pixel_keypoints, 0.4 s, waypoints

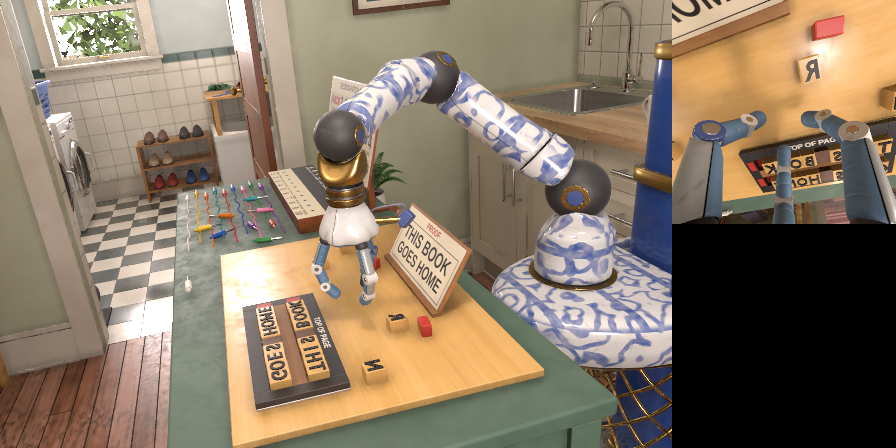R 31 104 881, 10 93 36, -55 36 -76, 46, tips 0 -31 147, 27 15 147, -27 15 146. Base. Camera 480, -11 -93 -35

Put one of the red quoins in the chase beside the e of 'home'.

R573502446601600426561617471t500501500i500500500m500500500 B500500500
